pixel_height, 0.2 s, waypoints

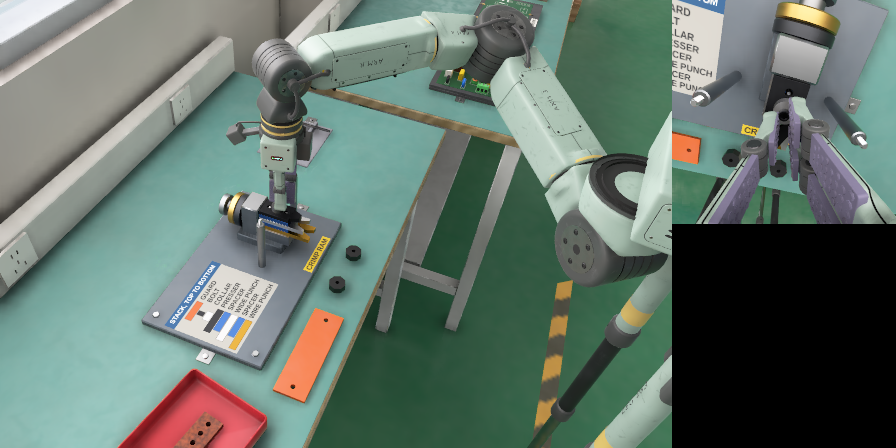R -51 685 733, -1 100 0, 11 0 99, 8. Base. Camera 806, 4 71 70, 100 -6 0

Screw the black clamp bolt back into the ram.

R280198120500563500499 B500500500
